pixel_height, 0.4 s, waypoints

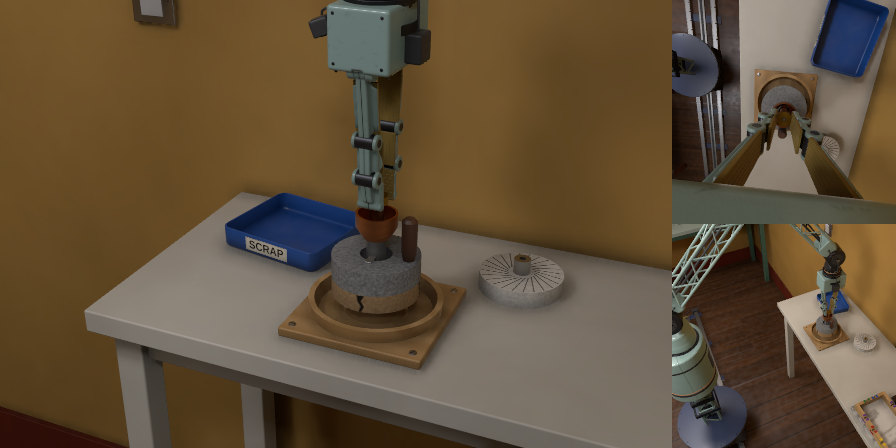R 50 466 1066, 0 100 0, 46 0 89, 27. Camera 661, 0 44 90, 100 1 0

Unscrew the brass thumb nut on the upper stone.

R376185194500423500473
